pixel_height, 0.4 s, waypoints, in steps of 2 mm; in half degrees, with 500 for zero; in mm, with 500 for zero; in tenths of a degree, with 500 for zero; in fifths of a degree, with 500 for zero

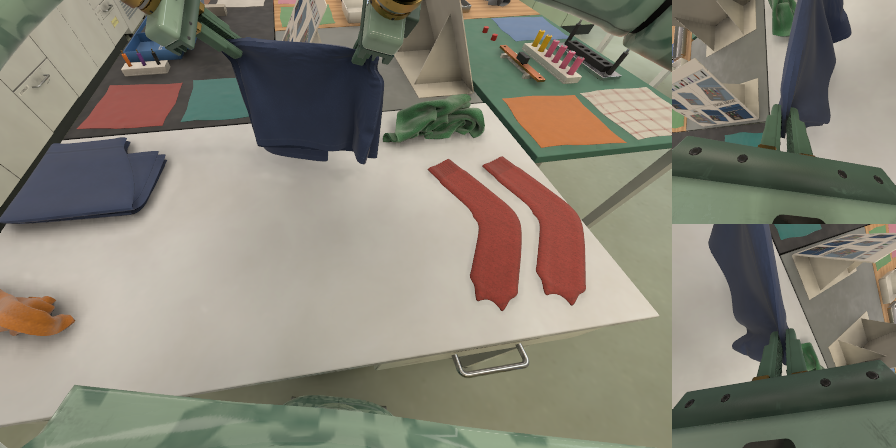R 39 205 488, -23 78 58, 11 -57 81, 7. L -176 206 518, 56 72 42, -13 57 -81, 9. Base. Head 5 55. Camera 1323, 0 82 57, 100 0 0

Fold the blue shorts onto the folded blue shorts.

R358051560500500500497 L231045559500500500497 B504568527
